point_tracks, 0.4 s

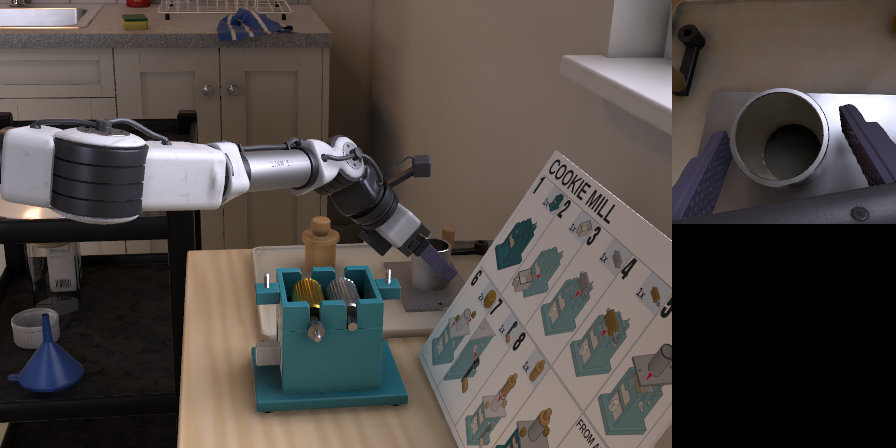R 138 52 1311, 64 58 51, 39 33 -86, 79. Base. Camera 554, 2 -94 -35
0: (379.8, 210.4, 1.250)
1: (415.0, 247.0, 1.354)
2: (448.0, 272.3, 1.269)
base: (0.000, 0.000, 0.000)

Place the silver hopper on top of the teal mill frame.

0: (380.0, 213.0, 1.252)
1: (415.2, 249.3, 1.356)
2: (448.1, 274.8, 1.271)
